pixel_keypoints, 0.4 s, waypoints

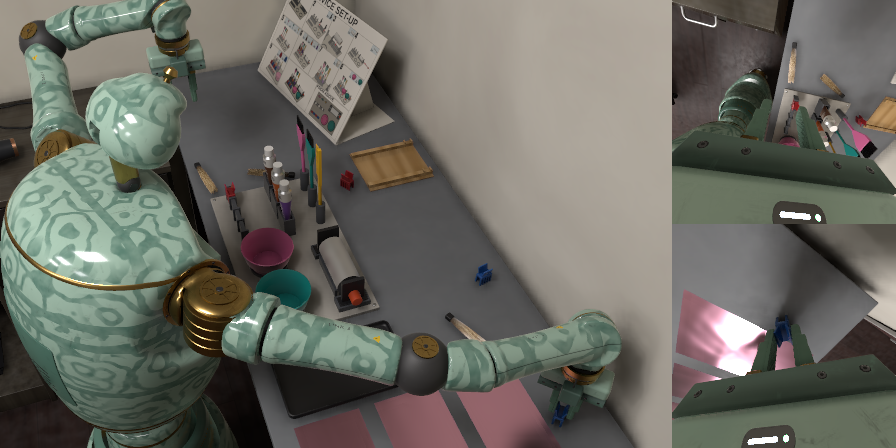R 404 328 1273, -1 71 70, 90 32 -31, 21. L -333 -277 1554, 0 71 70, 94 -24 24, 36. Base. Camera 1160, 0 -71 -70

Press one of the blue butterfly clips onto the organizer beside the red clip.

R743707490720762488731769493 L339237500 B500500500
